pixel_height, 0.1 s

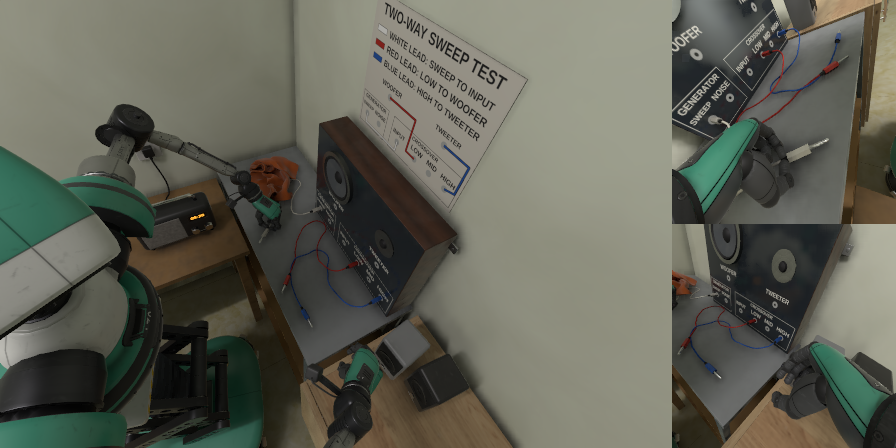R 93 789 194, -21 92 32, 66 -11 74, 19, tips 15 30 124, 21 64 125, 4 64 125, -12 65 122, -28 67 109. L -170 942 682, -3 99 -12, -96 0 29, 0, tips 17 -37 106, 19 -53 107, 7 -45 63, -10 -42 56, -22 -42 51. Base. Camera 948, 7 79 61, 100 -8 0

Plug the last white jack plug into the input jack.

R347358160t500499500i500500500m500499500r500501500l500500500 L275235008499496500501t501492496i502508495m500501501r500500500l500500500
